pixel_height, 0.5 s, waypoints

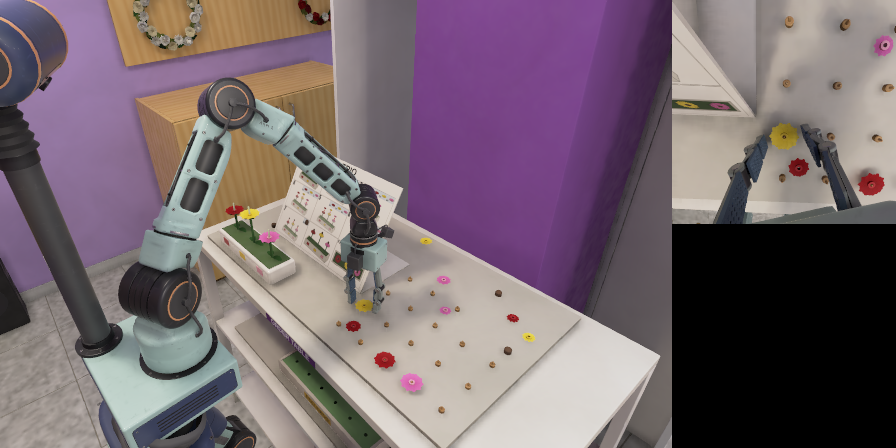R 38 775 872, 0 100 0, 84 0 -54, 60. Base. Camera 819, -2 53 85, 100 4 0

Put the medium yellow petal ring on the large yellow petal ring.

R363299044500500499479 B500500500
